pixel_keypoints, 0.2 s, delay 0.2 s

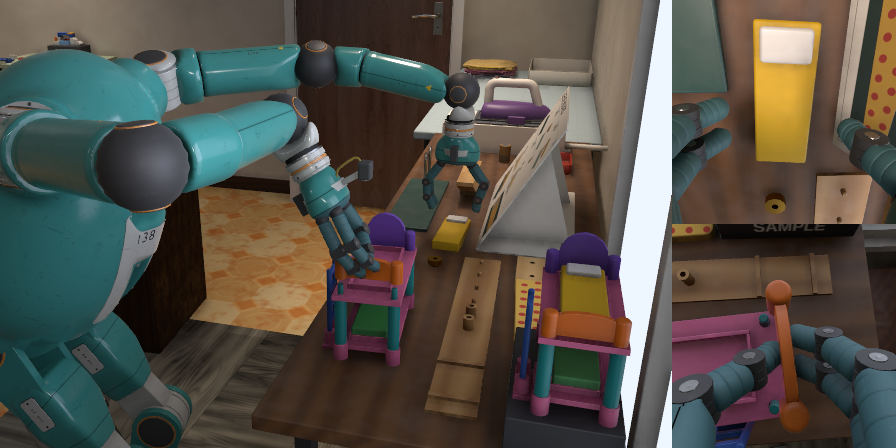R 44 55 1020, 51 85 10, -30 29 -91, 1, tips 0 -8 144, 12 9 146, -12 10 146. L 247 -44 1502, 0 93 38, 94 13 -32, 74, tips 0 46 146, 12 -45 146, -12 -45 146. Base. Camera 599, -1 -93 -37

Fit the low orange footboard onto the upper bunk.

R487449503532554501528560505t500535474i500468481m500471483 L620384500641471499594463501t500500500i500500500m500500500 B500500500
